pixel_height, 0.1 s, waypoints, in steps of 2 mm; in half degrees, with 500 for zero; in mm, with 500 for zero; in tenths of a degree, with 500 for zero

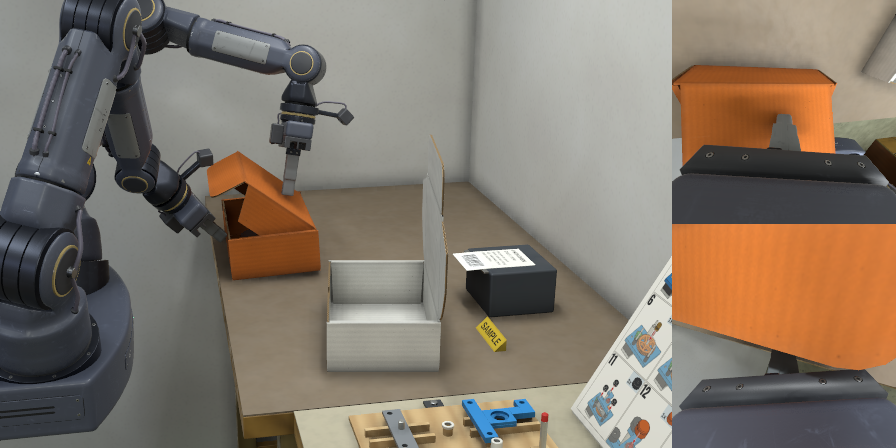R -215 554 1579, 50 70 51, 52 23 -83, 0. L -88 477 1604, -15 96 -24, 16 -22 -96, 0. Base. Camera 1459, 0 32 95, 100 0 0

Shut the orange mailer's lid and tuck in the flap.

R198225463499501500501 L287190489500496502501 B500500500
